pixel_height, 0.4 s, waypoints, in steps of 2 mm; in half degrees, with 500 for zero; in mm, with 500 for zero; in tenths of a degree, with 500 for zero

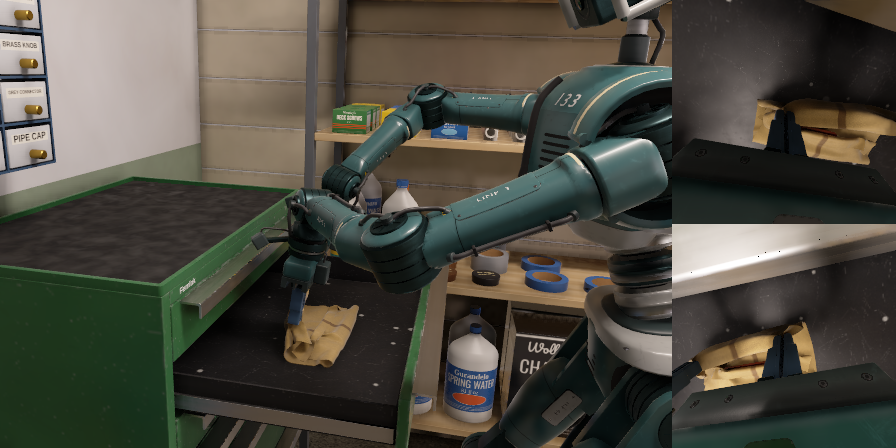R -45 418 1113, -30 95 6, 18 0 98, 2. L -59 437 953, -14 99 2, 20 1 98, 2. Base. Camera 1265, 1 26 96, 100 -3 0

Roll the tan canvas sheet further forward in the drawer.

R309272426500500496503 L294315414500500500502 B500500500
